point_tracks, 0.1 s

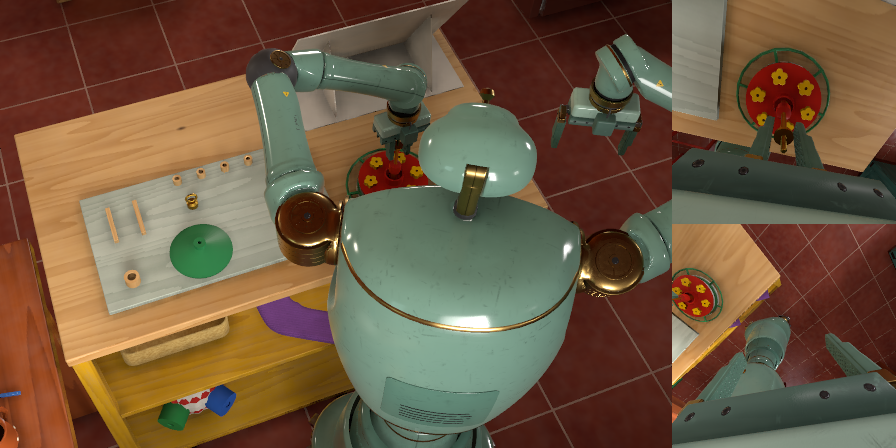R 458 -146 1562, -2 54 84, 99 11 -5, 110. L 134 -157 1857, -2 54 84, 92 -33 23, 28. Camera 2393, 2 -54 -84
0: (606.3, 98.8, 1.461)
1: (551.7, 138.8, 1.566)
2: (623.9, 146.6, 1.559)
10: (401.8, 114.0, 1.756)
11: (406.9, 146.6, 1.863)
12: (387.0, 153.4, 1.852)

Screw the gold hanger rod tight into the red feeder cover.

0: (606.1, 98.8, 1.461)
1: (551.5, 138.8, 1.566)
2: (623.8, 146.6, 1.559)
10: (401.6, 114.1, 1.757)
11: (406.3, 146.2, 1.864)
12: (387.1, 154.0, 1.851)
